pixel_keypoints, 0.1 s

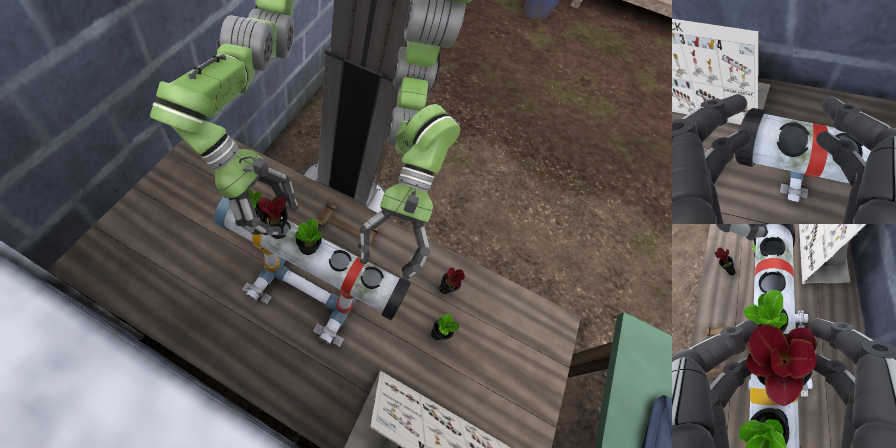R -111 -14 741, 52 66 54, -48 75 -46, 44, tips 19 -30 147, 18 30 147, -18 31 147, -18 -31 147. L 96 72 728, -30 94 16, -94 -32 9, 65, tips 18 41 146, 18 -41 146, -18 -40 146, -18 41 146. Base. Camera 1825, 8 -49 -87

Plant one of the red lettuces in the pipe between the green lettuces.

R402418504451467505432506502t500500500i500500500m500491499r500509498 L570466500527543500573567500t500501500i500499500m500500500r500500500 B500500500
